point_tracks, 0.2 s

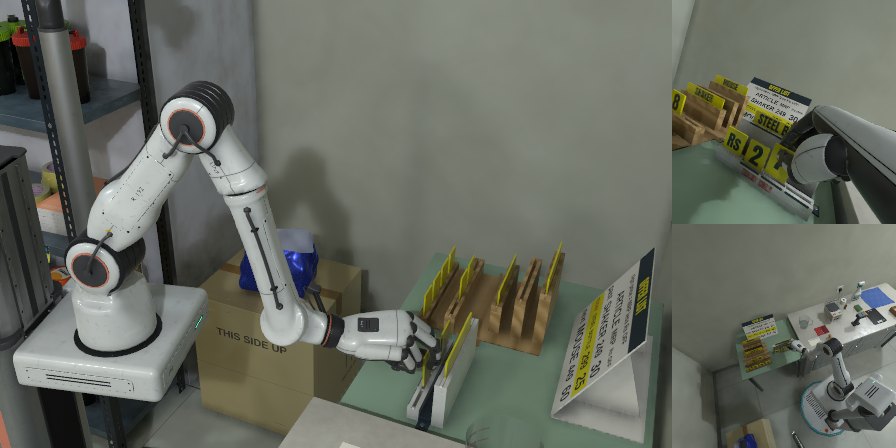R 164 272 1430, 55 62 56, 83 -39 -40, 0, tips 28 81 167, 30 101 179, 6 89 181, -14 54 84, -30 54 77. Base. Camera 1849, 1 -88 -48
0: (385.8, 326.3, 1.363)
1: (412.1, 359.8, 1.434)
2: (420.8, 356.7, 1.426)
3: (0.028, 0.081, 0.167)
4: (0.030, 0.101, 0.179)
5: (0.006, 0.089, 0.181)
6: (-0.014, 0.054, 0.084)
7: (-0.030, 0.054, 0.077)
base: (0.000, 0.000, 0.000)

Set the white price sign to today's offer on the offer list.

0: (385.7, 328.3, 1.365)
1: (411.9, 361.6, 1.436)
2: (420.6, 358.5, 1.428)
3: (0.028, 0.086, 0.165)
4: (0.030, 0.094, 0.178)
5: (0.006, 0.083, 0.179)
6: (-0.014, 0.053, 0.084)
7: (-0.030, 0.054, 0.078)
base: (0.000, 0.000, -0.001)
